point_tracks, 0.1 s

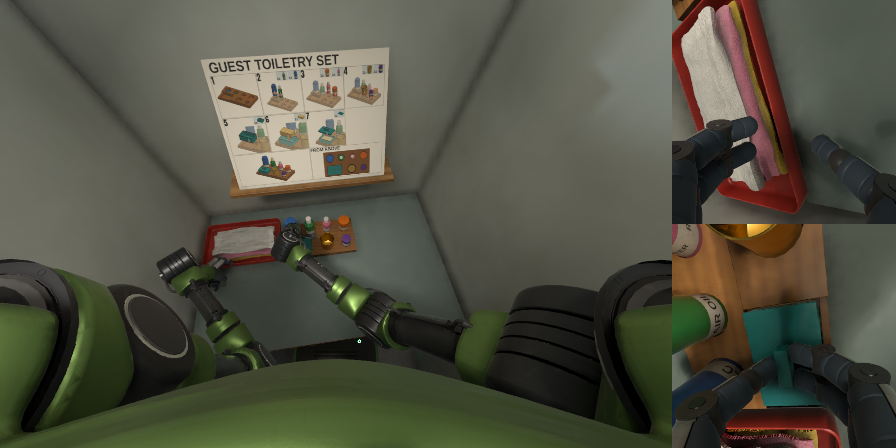R -151 83 927, 5 35 94, 6 93 -35, 7, tips 0 -12 146, 12 11 146, -12 13 146. L -416 176 840, 15 -2 99, -24 97 5, 43, tips 0 31 146, 12 -29 146, -12 -30 147. Base. Head 0 60. Camera 1710, 0 -50 -87
0: (292.1, 234.2, 0.815)
1: (298.6, 239.8, 0.932)
2: (298.7, 246.2, 0.923)
3: (0.000, -0.012, 0.146)
4: (0.012, 0.011, 0.146)
5: (-0.012, 0.013, 0.146)
10: (200.4, 278.5, 0.721)
11: (222.3, 278.1, 0.841)
12: (225.8, 261.9, 0.838)
13: (0.000, 0.031, 0.146)
14: (0.012, -0.029, 0.146)
15: (-0.012, -0.030, 0.147)
base: (0.000, 0.000, 0.000)
head: (0.002, 1.051)

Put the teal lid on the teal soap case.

0: (292.1, 234.3, 0.815)
1: (298.6, 239.6, 0.933)
2: (298.7, 246.4, 0.922)
3: (0.000, -0.014, 0.146)
4: (0.012, 0.013, 0.146)
5: (-0.012, 0.014, 0.146)
10: (200.4, 278.5, 0.721)
11: (222.3, 278.1, 0.842)
12: (225.8, 261.8, 0.838)
13: (0.000, 0.032, 0.146)
15: (-0.012, -0.030, 0.146)
base: (0.000, 0.000, -0.001)
head: (0.004, 1.051)
